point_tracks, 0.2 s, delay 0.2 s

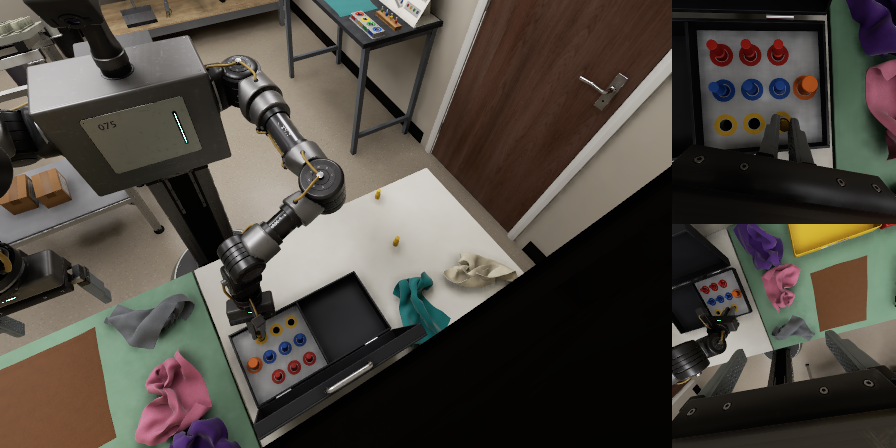R -418 133 526, -5 54 84, -89 35 -28, 110. L -203 286 908, 6 82 57, -97 19 -18, 13. Base. Camera 1835, 5 -54 -84
0: (-0.2, 277.7, 0.425)
1: (106.3, 292.7, 0.544)
2: (11.0, 328.9, 0.508)
10: (248.3, 300.1, 0.840)
11: (251.3, 333.4, 0.905)
12: (263.9, 330.3, 0.910)
base: (0.000, 0.000, 0.000)

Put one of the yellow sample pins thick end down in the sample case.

0: (0.5, 277.6, 0.425)
1: (106.8, 292.6, 0.544)
2: (11.5, 328.8, 0.508)
10: (249.0, 301.1, 0.844)
11: (250.8, 334.4, 0.909)
12: (265.6, 330.8, 0.916)
